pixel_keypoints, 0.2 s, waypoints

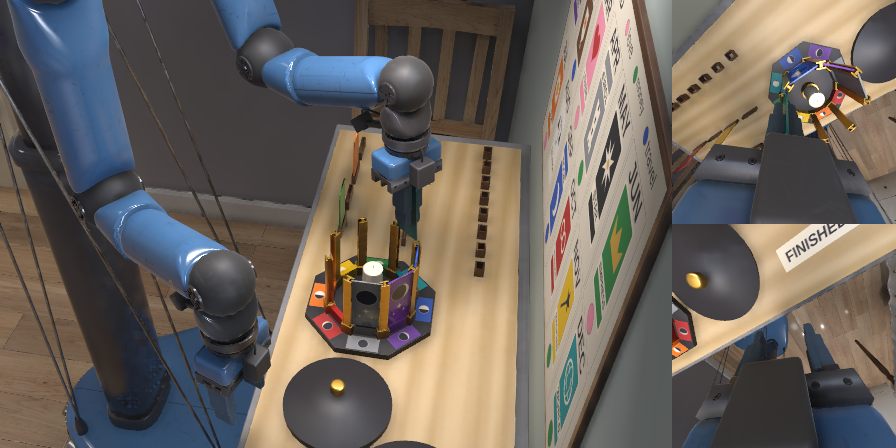R -127 228 1027, 1 72 69, -50 60 -62, 54. L 109 -15 1185, 7 78 62, -82 39 -41, 6. Base. Camera 989, 0 -72 -69

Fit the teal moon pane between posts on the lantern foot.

R395670500 L570391501565492503575484501 B500500500
